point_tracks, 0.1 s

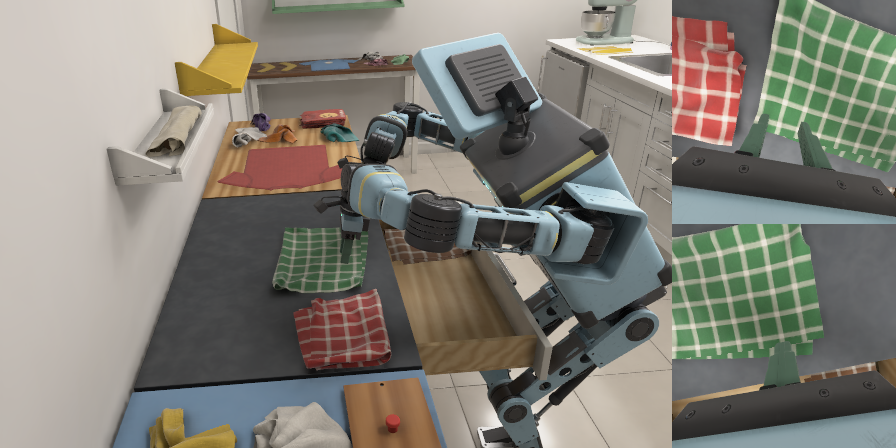R 64 -33 1591, -27 85 45, -6 -48 87, 0. L 22 75 1394, -15 88 45, -3 -46 89, 41. Base. Camera 1600, -4 -88 -46
0: (369.1, 175.0, 1.537)
1: (357.3, 213.3, 1.583)
2: (356.6, 210.1, 1.600)
10: (351.5, 210.6, 1.340)
11: (343.2, 246.5, 1.421)
12: (344.3, 258.7, 1.366)
base: (0.000, 0.000, 0.000)

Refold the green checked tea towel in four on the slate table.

0: (375.1, 178.5, 1.536)
1: (363.0, 216.7, 1.581)
2: (362.3, 213.5, 1.599)
10: (356.6, 211.9, 1.347)
11: (348.5, 247.6, 1.428)
12: (350.6, 259.8, 1.374)
